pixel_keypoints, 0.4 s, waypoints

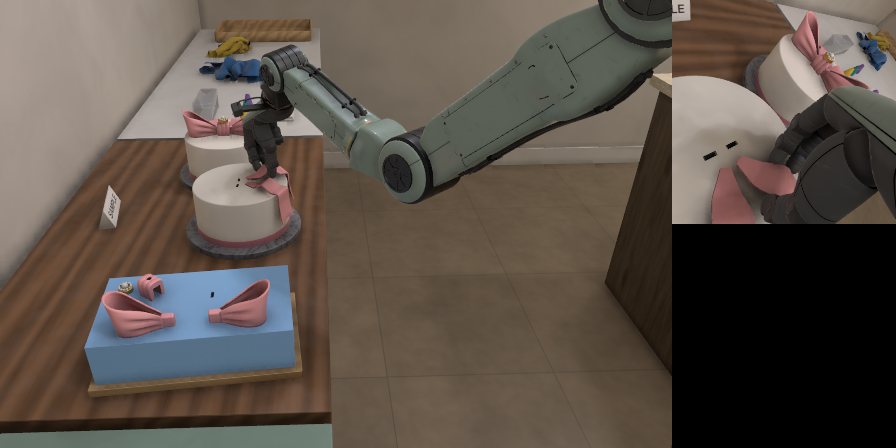R -151 -125 1237, 7 86 50, -48 -41 78, 32, tips 19 28 148, 31 78 150, 8 81 150, -14 52 68. Base. Camera 1523, -1 -86 -51

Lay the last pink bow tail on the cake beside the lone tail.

R421334501433418505427409496t500504499i500498499m500498499r500500500
